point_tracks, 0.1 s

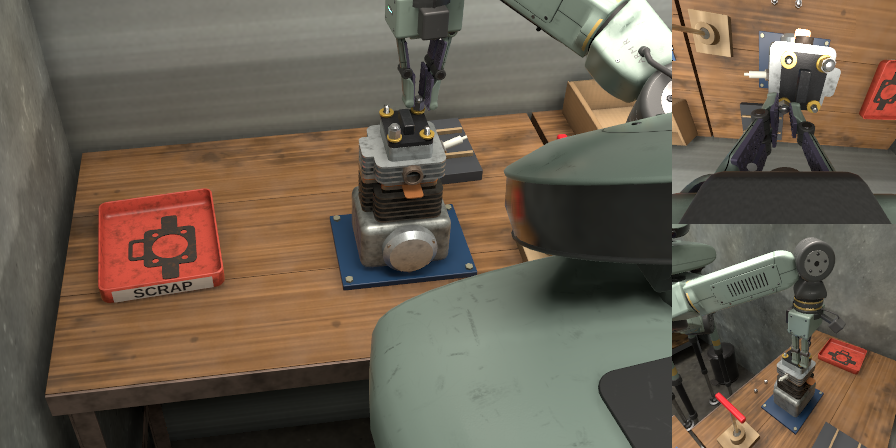R 107 -172 1097, 1 75 66, -97 16 -16, 13. Base. Camera 846, -2 -75 -66
0: (423.0, 5.1, 1.018)
1: (429.9, 88.8, 1.099)
2: (405.2, 92.2, 1.094)
base: (0.000, 0.000, 0.000)

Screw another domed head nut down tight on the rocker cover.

0: (423.6, 4.7, 1.018)
1: (429.4, 91.2, 1.095)
2: (408.3, 88.5, 1.101)
